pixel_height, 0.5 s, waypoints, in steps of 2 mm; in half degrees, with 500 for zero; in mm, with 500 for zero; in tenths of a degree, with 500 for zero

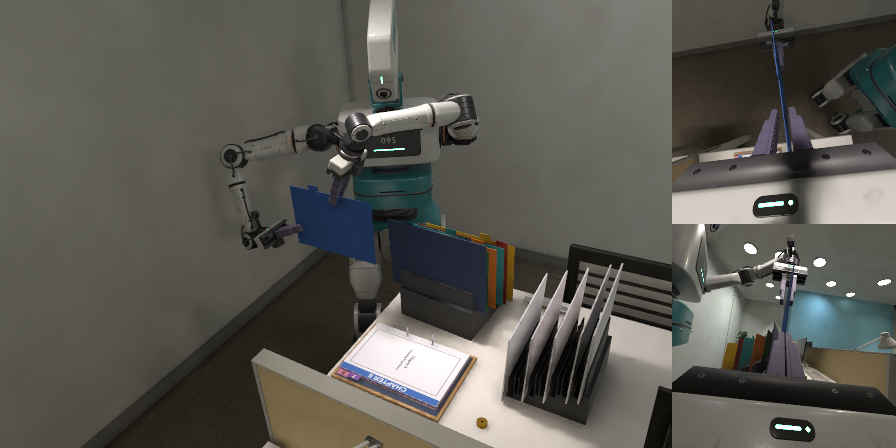R -213 896 1562, 74 -42 -52, -57 0 -82, 0. L -83 758 1471, -33 91 23, 57 0 82, 19. Base. Camera 1891, -5 50 87, 99 11 0

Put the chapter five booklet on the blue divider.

R302231494509500494499 L346186593499489497500 B500500500
